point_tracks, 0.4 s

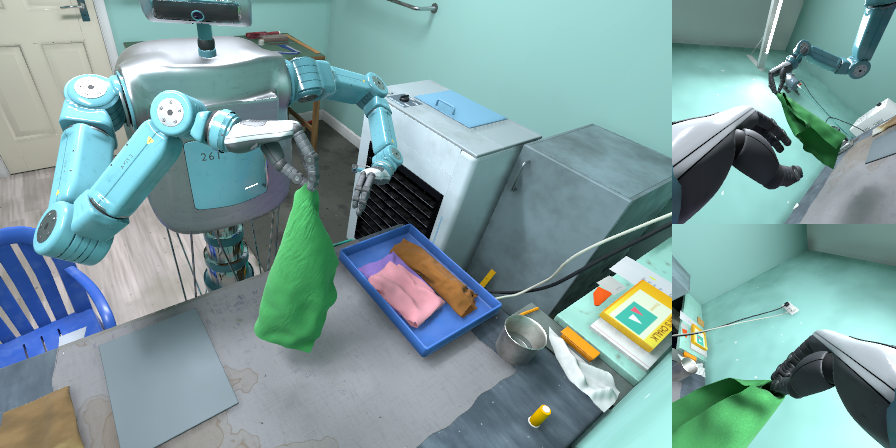R -40 -69 609, 57 79 23, 80 -48 -36, 0, tips 15 38 125, 21 48 125, 2 47 126. L 57 -42 957, -33 91 -25, 12 30 95, 34, tips 15 -22 124, 21 -71 125, 4 -71 125. Base. Camera 814, 9 -77 -64
0: (263.3, 115.7, 0.582)
1: (304.9, 183.0, 0.613)
2: (314.7, 176.5, 0.606)
3: (0.015, 0.038, 0.125)
4: (0.021, 0.048, 0.125)
5: (0.002, 0.047, 0.126)
10: (372.5, 164.5, 0.986)
11: (358.5, 210.0, 0.982)
12: (357.1, 202.6, 0.931)
13: (0.015, -0.022, 0.124)
14: (0.021, -0.071, 0.125)
15: (0.004, -0.071, 0.125)
base: (0.000, 0.000, 0.000)

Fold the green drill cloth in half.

0: (263.4, 108.7, 0.573)
1: (305.6, 177.3, 0.604)
2: (315.5, 170.6, 0.597)
3: (0.018, 0.066, 0.114)
4: (0.019, 0.032, 0.118)
5: (0.005, 0.038, 0.121)
10: (373.5, 160.4, 0.977)
11: (359.2, 206.2, 0.974)
12: (357.8, 198.7, 0.923)
